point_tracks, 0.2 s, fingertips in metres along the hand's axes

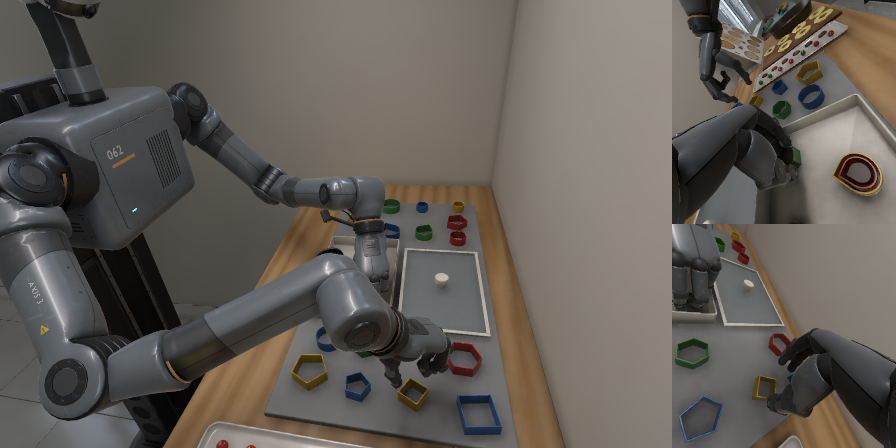R 123 230 598, 9 85 52, 88 -31 35, 47, tips 17 15 124, 26 79 125, 6 78 125, -13 40 66. L 68 155 812, 9 85 53, -6 -52 85, 28, tips 16 -23 124, 25 -68 125, 6 -67 125, -14 -43 56. Base. Camera 606, -9 -85 -53
0: (413.7, 313.5, 0.536)
1: (395.0, 378.4, 0.587)
2: (429.6, 359.6, 0.610)
3 thumb: (0.017, 0.015, 0.124)
4 index: (0.026, 0.079, 0.125)
5 middle: (0.006, 0.078, 0.125)
6 ring: (-0.013, 0.040, 0.066)
10: (364.0, 250.3, 0.749)
11: (365.3, 288.0, 0.833)
12: (368.4, 303.5, 0.792)
13 thumb: (0.016, -0.023, 0.124)
14 index: (0.025, -0.068, 0.125)
15 middle: (0.006, -0.067, 0.125)
16 ring: (-0.014, -0.043, 0.056)
base: (0.000, 0.000, 0.000)

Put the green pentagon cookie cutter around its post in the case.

0: (413.7, 313.5, 0.536)
1: (395.1, 378.3, 0.587)
2: (429.5, 359.5, 0.610)
4 index: (0.027, 0.079, 0.125)
5 middle: (0.006, 0.078, 0.124)
10: (363.9, 242.3, 0.740)
11: (364.7, 278.5, 0.831)
12: (369.0, 299.6, 0.775)
13 thumb: (0.016, -0.013, 0.124)
14 index: (0.026, -0.079, 0.125)
15 middle: (0.006, -0.080, 0.124)
16 ring: (-0.014, -0.041, 0.061)
